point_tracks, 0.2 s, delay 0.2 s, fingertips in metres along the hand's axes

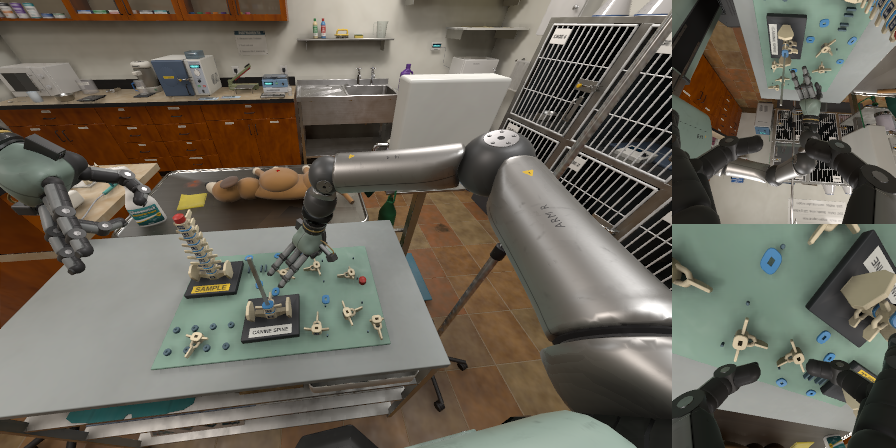R -93 114 664, -25 72 65, -66 37 -65, 43, tips 0 -32 129, 23 102 129, 0 29 131, -23 102 129. L -334 -17 373, 70 50 51, -7 -66 74, 40, tips 0 30 129, 23 -102 129, 0 -28 130, -23 -103 129. Base. Camera 635, 0 -74 -67
0: (310.8, 233.8, 0.586)
1: (311.5, 256.5, 0.685)
2: (295.3, 266.8, 0.644)
3 thumb: (0.000, -0.032, 0.129)
4 index: (0.023, 0.102, 0.129)
5 middle: (0.000, 0.029, 0.131)
6 ring: (-0.023, 0.102, 0.129)
10: (35.4, 167.7, 0.312)
11: (144.9, 202.3, 0.396)
12: (123.5, 225.0, 0.351)
13 thumb: (0.000, 0.030, 0.129)
14 index: (0.023, -0.102, 0.129)
15 middle: (0.000, -0.028, 0.130)
16 ring: (-0.023, -0.103, 0.129)
base: (0.000, 0.000, 0.000)

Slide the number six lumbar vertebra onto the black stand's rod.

0: (289.8, 240.4, 0.613)
1: (295.8, 261.2, 0.712)
2: (275.7, 261.4, 0.694)
3 thumb: (0.000, -0.031, 0.129)
4 index: (0.023, 0.103, 0.129)
5 middle: (0.000, 0.029, 0.130)
6 ring: (-0.023, 0.103, 0.129)
10: (32.6, 168.3, 0.310)
11: (143.4, 202.8, 0.394)
12: (121.6, 225.8, 0.349)
15 middle: (0.000, -0.028, 0.131)
16 ring: (-0.023, -0.103, 0.128)
